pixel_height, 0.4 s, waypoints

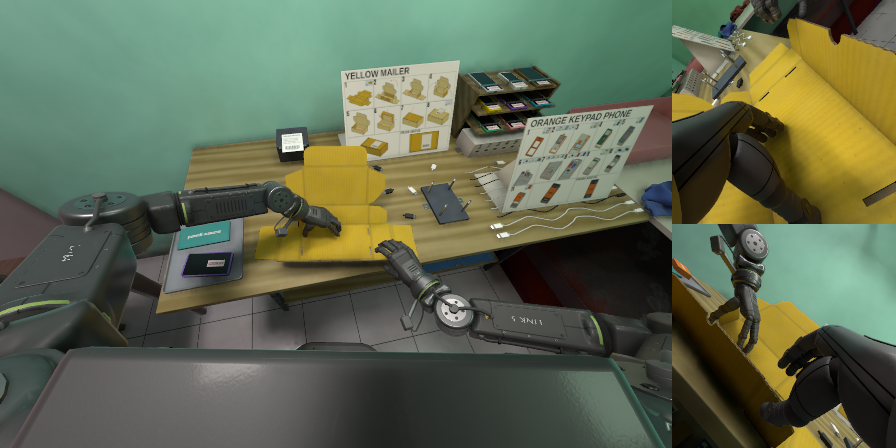R 123 541 240, -31 79 53, -40 -61 68, 40, tips 12 13 105, 17 66 105, 3 66 105, -10 66 102, -23 68 91. L -44 595 348, 3 100 1, -100 3 -7, 81, tips 13 11 102, 18 -89 104, 3 -90 105, -10 -90 102, -23 -87 86. Base. Head 1 57. Camera 608, 0 84 54, 100 0 0

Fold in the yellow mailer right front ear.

R402278045485515491514t500492500i500507501m500508500r500507500l500507500 L321235004499500502492t503495501i500500500m500505502r500500500l500499499 B500500500 E499500
